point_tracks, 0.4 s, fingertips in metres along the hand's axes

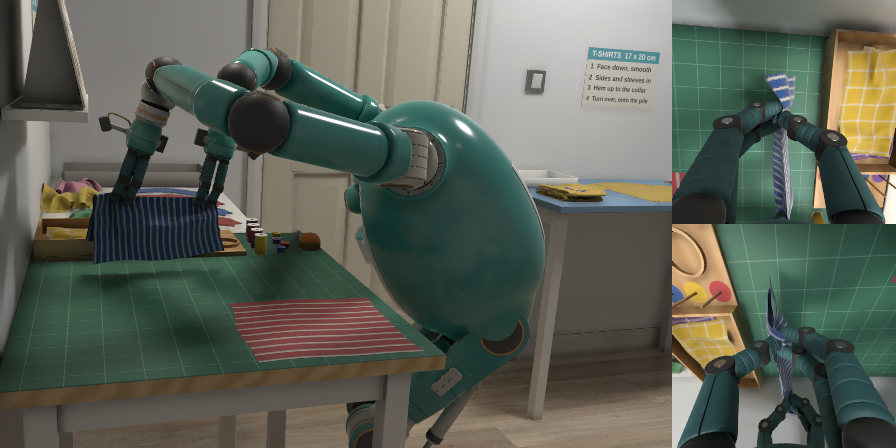R -254 -45 1366, -29 94 16, 33 26 -91, 0, tips 0 -11 142, 12 3 142, -12 -2 145. L -397 -53 1314, -39 91 13, -32 -26 91, 0, tips 0 1 144, 12 -10 147, -12 -14 144. Base. Camera 412, 6 -97 -22
0: (219.2, 139.7, 1.346)
1: (201.6, 198.6, 1.375)
2: (203.3, 201.0, 1.357)
3 thumb: (0.000, -0.011, 0.142)
4 index: (0.012, 0.003, 0.142)
5 middle: (-0.012, -0.002, 0.145)
10: (143.1, 134.2, 1.298)
11: (119.8, 193.3, 1.323)
12: (120.3, 195.8, 1.304)
13 thumb: (0.000, 0.001, 0.144)
14 index: (0.012, -0.010, 0.147)
15 middle: (-0.012, -0.014, 0.144)
base: (0.000, 0.000, 0.000)

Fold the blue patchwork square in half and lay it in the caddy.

0: (219.5, 139.4, 1.346)
1: (201.9, 198.3, 1.375)
2: (203.6, 200.7, 1.356)
3 thumb: (0.000, 0.004, 0.134)
4 index: (0.012, -0.002, 0.140)
5 middle: (-0.012, -0.018, 0.136)
10: (142.9, 134.3, 1.297)
11: (119.6, 193.4, 1.322)
12: (120.0, 195.9, 1.304)
13 thumb: (0.000, -0.020, 0.131)
14 index: (0.012, 0.013, 0.137)
15 middle: (-0.012, -0.006, 0.140)
base: (0.002, -0.005, -0.002)
